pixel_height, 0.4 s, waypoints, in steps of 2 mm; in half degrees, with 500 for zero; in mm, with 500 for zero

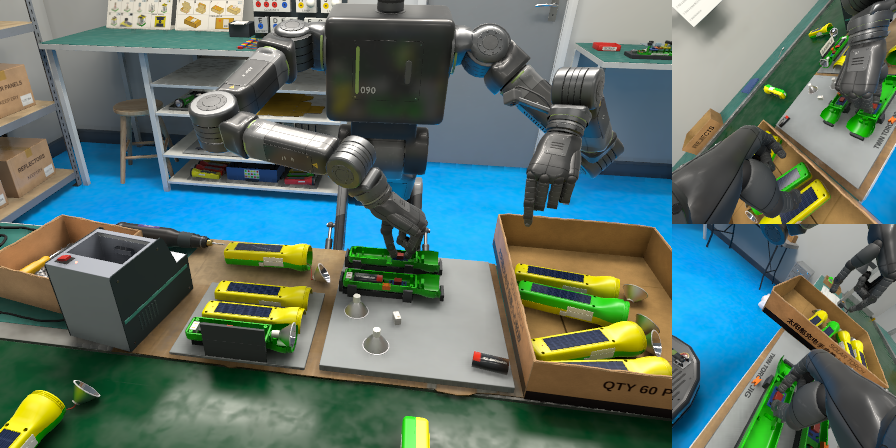R 131 525 806, -1 100 5, 100 2 -9, 5, tips 16 32 124, 16 60 126, 7 45 63, -10 43 56, -22 42 50. L 349 408 762, 0 100 0, 51 0 86, 31, tips 15 -15 124, 15 -79 125, 6 -43 74, -10 -40 66, -22 -39 60. Camera 1322, 0 50 87, 100 -1 0

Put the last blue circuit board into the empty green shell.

R401253397500500500495t499507498i501492498m500500501r500499500l501500500 L532210457t501500500i500500500m500500500r500500500l501500500
